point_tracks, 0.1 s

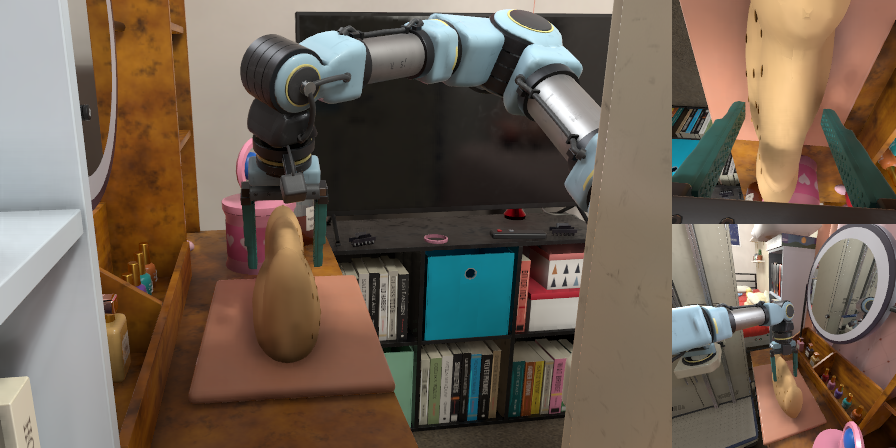R -65 43 768, -4 82 57, -99 3 -11, 72. Camera 353, 0 -96 -28
0: (283.3, 175.0, 0.700)
1: (319.9, 254.9, 0.773)
2: (248.5, 257.3, 0.764)

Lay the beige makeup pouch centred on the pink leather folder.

0: (282.9, 172.5, 0.698)
1: (322.7, 252.7, 0.772)
2: (244.8, 255.3, 0.761)
